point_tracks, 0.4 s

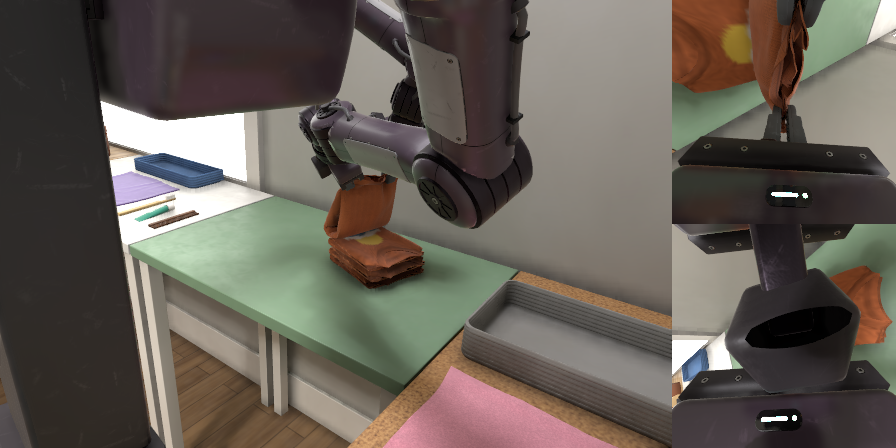R 22 -85 975, 20 40 90, 45 77 -44, 6. L 112 -104 1032, -12 55 83, -46 -77 45, 7. Base. Camera 482, 2 -93 -38
0: (333.8, 148.6, 0.868)
1: (343.0, 175.9, 0.981)
2: (349.0, 185.4, 0.970)
10: (401.2, 134.2, 0.933)
11: (384.6, 169.4, 1.038)
12: (391.0, 178.6, 1.026)
base: (0.000, 0.000, 0.000)

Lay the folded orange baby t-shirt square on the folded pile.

0: (343.1, 163.9, 0.853)
1: (350.8, 188.6, 0.967)
2: (357.1, 199.1, 0.956)
10: (411.0, 148.8, 0.918)
11: (392.5, 182.1, 1.024)
12: (398.8, 191.6, 1.012)
